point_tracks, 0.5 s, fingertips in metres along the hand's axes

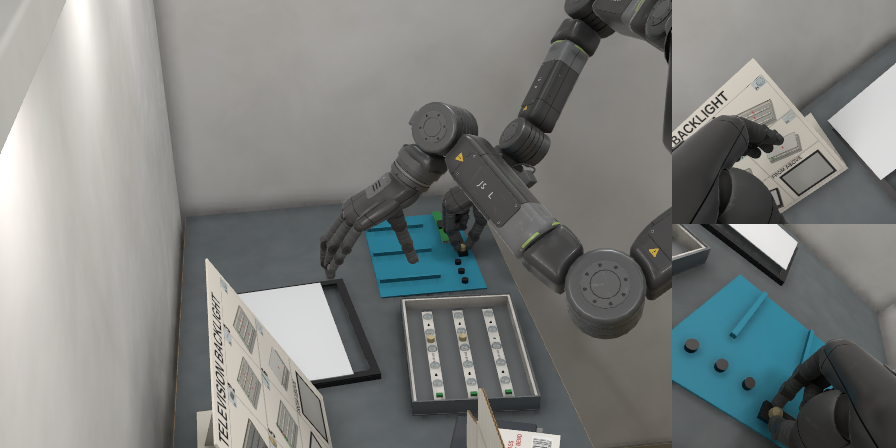R 235 37 2085, -1 89 46, -100 3 -9, 0, tips 13 36 124, 18 56 125, 6 44 69, -9 40 60, -21 40 55. L 50 50 1582, 5 89 46, 99 -9 5, 96, tips 15 12 123, 21 -106 124, 4 -106 125, -13 -107 122, -28 -104 102. Base. Camera 1827, -5 -89 -46
0: (465.6, 184.3, 2.031)
1: (466.6, 242.4, 2.086)
2: (456.0, 242.8, 2.084)
3 thumb: (0.013, 0.036, 0.124)
4 index: (0.018, 0.056, 0.125)
5 middle: (0.006, 0.044, 0.069)
6 ring: (-0.009, 0.040, 0.060)
7 little: (-0.021, 0.040, 0.055)
10: (366.8, 181.7, 1.527)
11: (410.8, 254.9, 1.585)
12: (329.2, 262.1, 1.579)
13 thumb: (0.015, 0.012, 0.123)
14 index: (0.021, -0.106, 0.124)
15 middle: (0.004, -0.106, 0.125)
16 ring: (-0.013, -0.107, 0.122)
17 little: (-0.028, -0.104, 0.102)
base: (0.000, 0.000, 0.000)

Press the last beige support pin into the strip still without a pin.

0: (465.7, 184.0, 2.031)
1: (466.7, 242.1, 2.087)
2: (456.0, 242.5, 2.085)
3 thumb: (0.019, 0.054, 0.118)
4 index: (0.019, 0.040, 0.118)
5 middle: (0.006, 0.044, 0.063)
6 ring: (-0.010, 0.041, 0.057)
7 little: (-0.021, 0.042, 0.051)
10: (366.7, 181.7, 1.527)
11: (410.7, 254.9, 1.585)
12: (329.2, 262.1, 1.579)
